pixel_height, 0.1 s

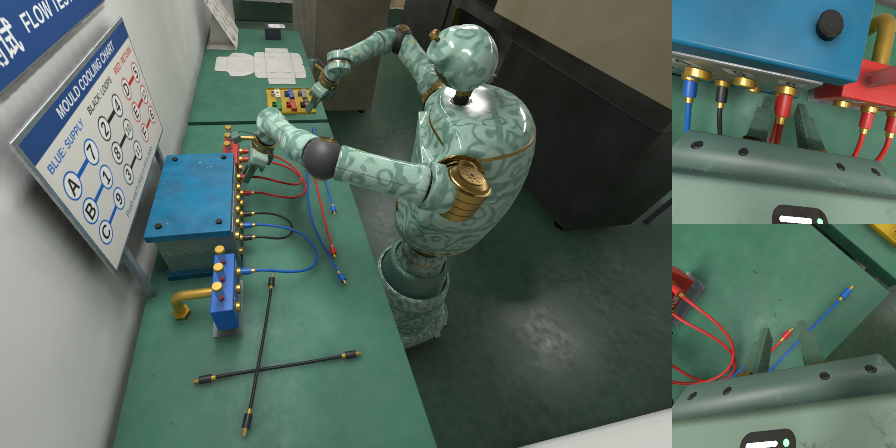R -44 583 1134, -42 88 20, 43 0 90, 34. L -236 660 791, -46 89 -7, -16 -1 99, 30. Base. Camera 790, 6 74 67, 100 -9 0

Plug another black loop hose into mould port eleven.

R311106207 L246174134 B500500500
